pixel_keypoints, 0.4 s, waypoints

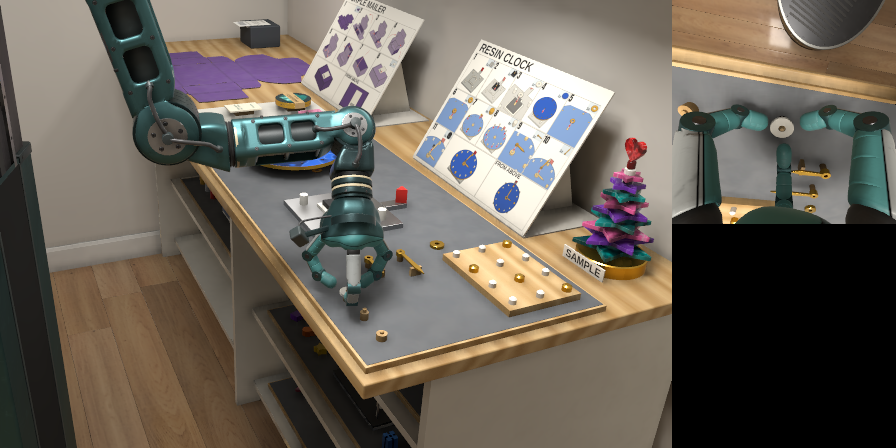R 18 104 1140, -4 89 45, -8 -45 89, 40, tips 0 -29 136, 25 14 136, -24 14 136. Base. Camera 1467, 4 -89 -45

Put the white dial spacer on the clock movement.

R514498501513617504509589499t500505500i497498500m503498500
